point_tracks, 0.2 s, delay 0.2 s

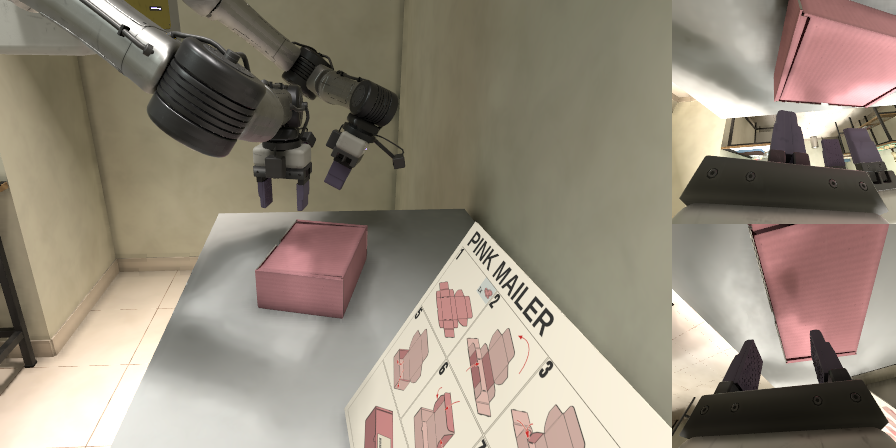R -96 -44 931, 0 92 38, 97 9 -22, 60. L -2 -90 1029, -44 85 29, -17 24 -96, 0. Base. Camera 483, 0 -92 -38
0: (280.6, 135.5, 0.885)
1: (263.4, 197.6, 0.940)
2: (303.9, 200.9, 0.922)
10: (360.4, 126.9, 0.994)
11: (333.1, 180.4, 1.019)
12: (334.7, 178.8, 1.039)
base: (0.000, 0.000, 0.000)

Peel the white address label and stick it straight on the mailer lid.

0: (264.9, 143.0, 0.838)
1: (261.3, 210.1, 0.887)
2: (287.7, 210.0, 0.874)
10: (357.8, 127.2, 0.989)
11: (333.4, 182.0, 1.018)
12: (337.2, 181.2, 1.036)
